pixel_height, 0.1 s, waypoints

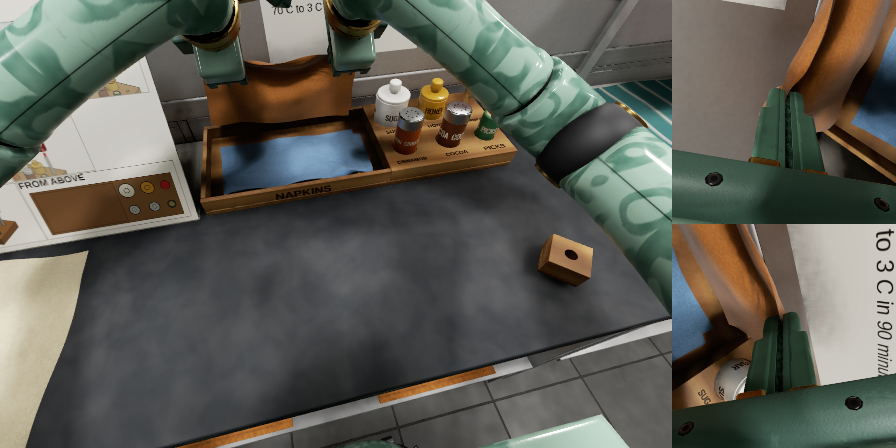R -1 226 482, -16 71 68, -14 -70 70, 2. L -150 220 448, -14 70 70, 14 72 -68, 2. Base. Head -12 54. Camera 385, 0 81 58, 100 0 0

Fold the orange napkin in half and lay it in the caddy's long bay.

R338072134499500500498 L237080140499500500499 B500500500 E496500
